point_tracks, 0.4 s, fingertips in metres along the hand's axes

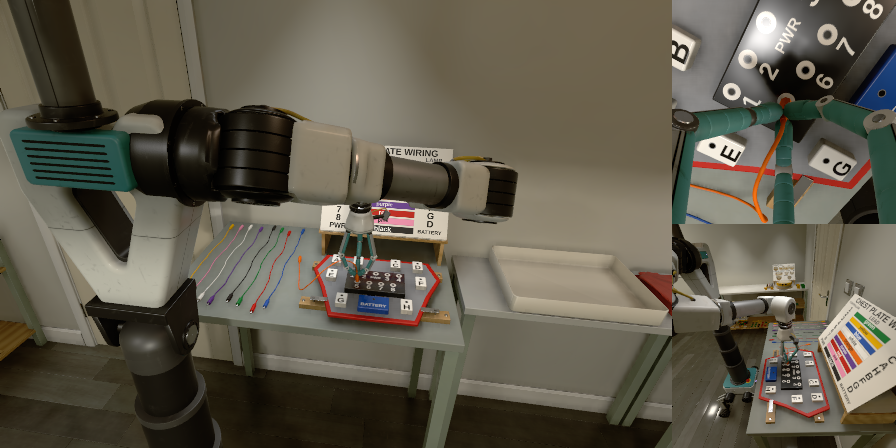R 62 139 1080, -1 88 47, -14 47 -87, 3, tips 0 -8 200, 7 3 199, -7 4 200. Base. Camera 1549, 2 -89 -46
0: (358.0, 234.9, 1.024)
1: (356.5, 268.1, 1.090)
2: (355.8, 272.6, 1.070)
3 thumb: (0.000, -0.008, 0.200)
4 index: (0.007, 0.003, 0.199)
5 middle: (-0.007, 0.004, 0.200)
base: (0.000, 0.000, 0.000)

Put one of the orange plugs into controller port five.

0: (358.2, 236.5, 1.025)
1: (356.6, 270.1, 1.090)
2: (356.0, 274.0, 1.072)
3 thumb: (0.000, -0.002, 0.198)
4 index: (0.004, 0.001, 0.199)
5 middle: (-0.003, 0.001, 0.198)
